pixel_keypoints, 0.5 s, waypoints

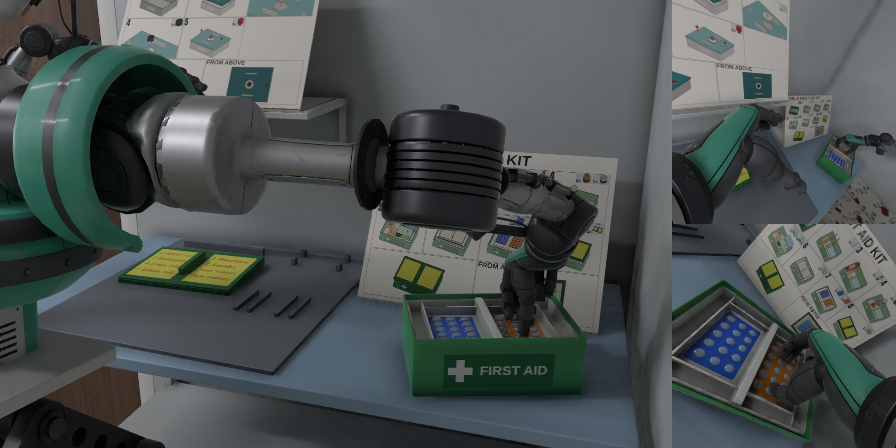R 266 138 987, 2 96 29, 1 -29 96, 40, tips 15 19 124, 24 74 125, 6 74 125, -10 40 66, -22 39 59. L -261 -209 1098, 72 64 -25, -55 32 -77, 96, tips 15 12 123, 21 -106 124, 4 -106 125, -13 -107 122, -28 -104 102. Base. Camera 507, -1 -96 -29

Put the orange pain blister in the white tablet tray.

R687517500688648498677621502t500499500i500499500m500500500r500500500l501500499 L290241500 B500500500
